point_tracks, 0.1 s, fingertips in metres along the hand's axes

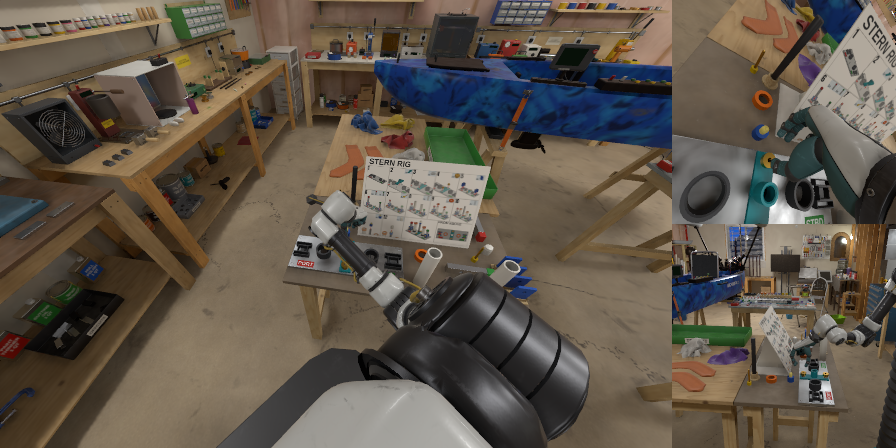R 46 18 803, 1 69 72, 46 -64 61, 35, tips 14 22 125, 24 71 125, 6 71 125, -10 41 63, -22 40 57. Base. Head -41 47. Camera 1546, 0 -68 -73
0: (348.9, 202.5, 0.716)
1: (344.5, 233.0, 0.786)
2: (350.9, 223.0, 0.819)
3 thumb: (0.014, 0.022, 0.125)
4 index: (0.024, 0.071, 0.125)
5 middle: (0.006, 0.071, 0.125)
6 ring: (-0.010, 0.041, 0.063)
7 little: (-0.022, 0.040, 0.057)
base: (0.000, 0.000, 0.000)
head: (-0.720, 0.817)

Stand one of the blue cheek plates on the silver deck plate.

0: (348.4, 182.4, 0.710)
1: (345.6, 215.8, 0.776)
2: (350.5, 206.4, 0.811)
6 ring: (-0.010, 0.041, 0.064)
7 little: (-0.022, 0.039, 0.058)
head: (-0.717, 0.818)
